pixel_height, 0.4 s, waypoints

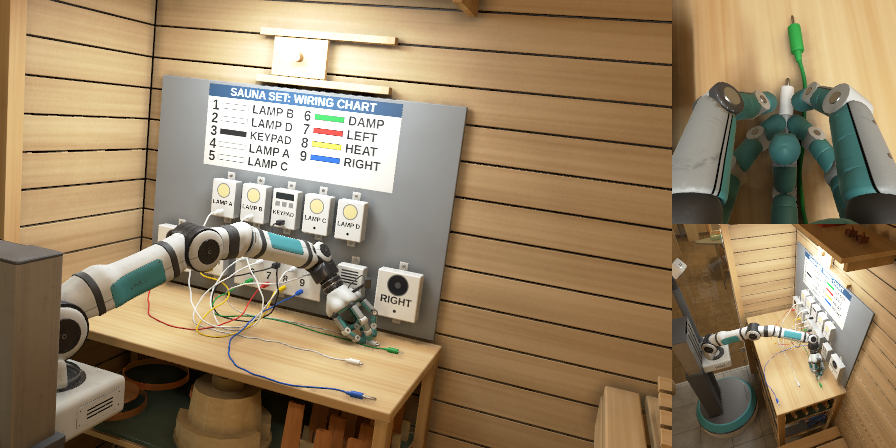R 143 593 1706, 61 74 -28, -79 58 -20, 21, tips 0 -24 147, 24 -8 147, 7 9 147, 13 -17 93, -5 -3 145. Base. Camera 609, 2 17 98, 99 -11 0

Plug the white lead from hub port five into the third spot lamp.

R364336016500500500498t500499501i500500500m497498499r500500500l515508489 B500500500
